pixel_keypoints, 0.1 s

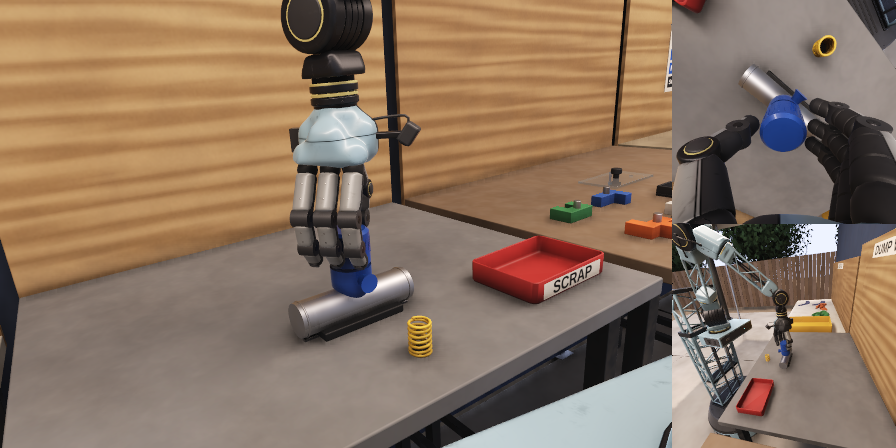R 16 20 634, 9 95 30, -35 31 -88, 66, tips 0 -46 176, 30 42 178, 0 43 178, -30 43 178. Camera 329, -9 -95 -30

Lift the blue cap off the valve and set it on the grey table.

R502389500530508483488534520t500500500i500500500m500499500r500500501
